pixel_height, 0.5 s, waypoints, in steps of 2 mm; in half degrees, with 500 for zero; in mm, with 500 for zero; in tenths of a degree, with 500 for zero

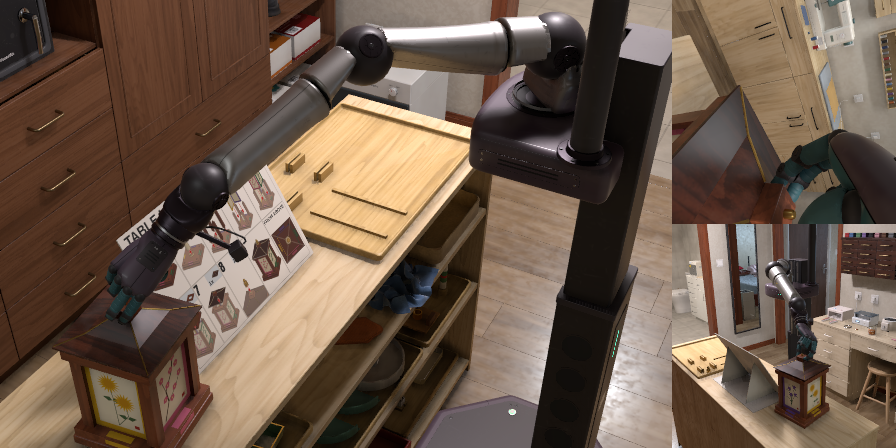R -337 1022 1146, -50 84 19, -36 -1 -93, 30, tips 15 23 124, 24 68 126, 6 68 125, -10 43 56, -22 41 51. Base. Camera 2148, 0 60 80, 100 0 0

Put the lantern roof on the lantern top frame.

R127310558500500500485t503536486i498480494m500484493r500500500l500500500 B500500500
